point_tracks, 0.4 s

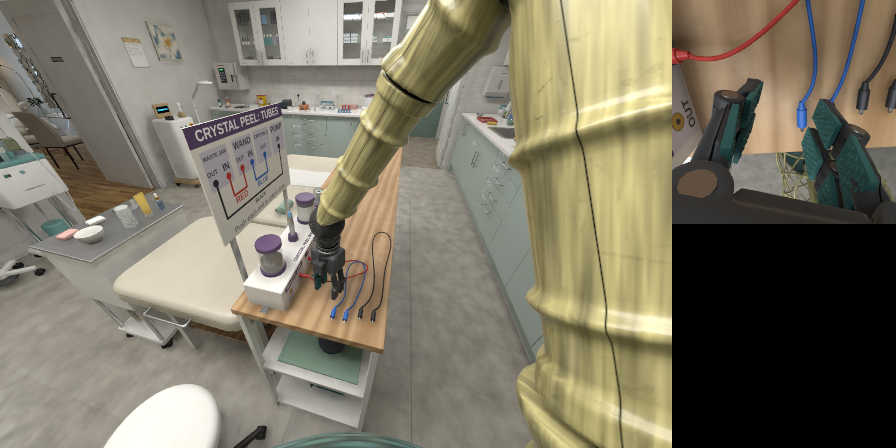R -21 184 671, 0 82 57, 82 33 -48, 50. Base. Camera 623, 0 -82 -57
0: (327.1, 255.0, 0.602)
1: (319.0, 279.4, 0.687)
2: (337.6, 290.0, 0.654)
base: (0.000, 0.000, 0.000)

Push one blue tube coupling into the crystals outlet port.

0: (333.4, 267.0, 0.598)
1: (322.6, 292.6, 0.675)
2: (344.9, 298.4, 0.658)
